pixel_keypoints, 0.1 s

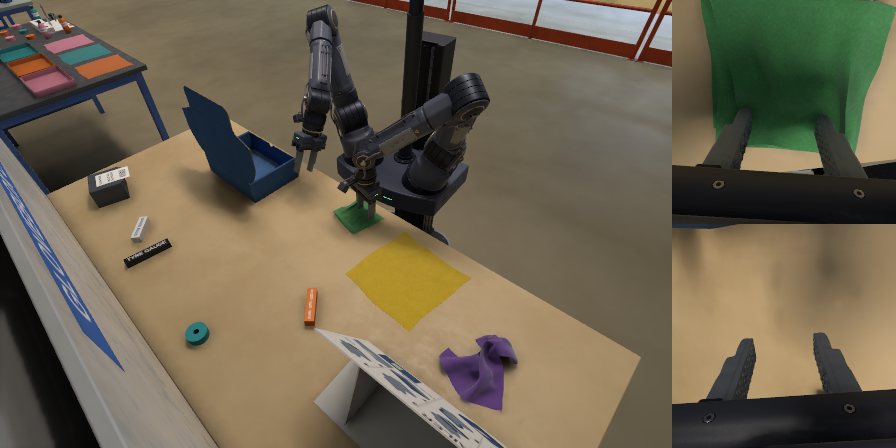R -109 -189 1278, -24 87 44, 67 -17 72, 49. L 100 -47 1265, 7 71 70, -52 -58 63, 54. Base. Camera 1675, -6 -71 -70

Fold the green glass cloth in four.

R475364500 L528435499522467501536487496 B500500500
